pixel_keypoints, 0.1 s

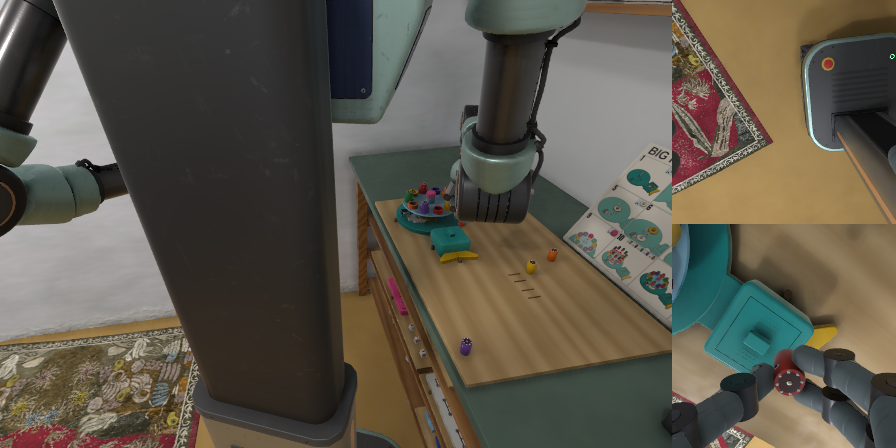R 318 -23 908, 4 84 53, 73 34 -59, 8, tips 0 -13 145, 12 13 146, -12 12 146. L -281 90 806, 4 84 54, 91 19 -37, 126, tips 0 75 145, 12 -74 147, -12 -74 147. Base. Camera 608, -4 -84 -54

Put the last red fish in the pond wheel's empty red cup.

R621404544611466538618470544t500507497i500493498m500496498 L360490500400570500349548500 B500500500
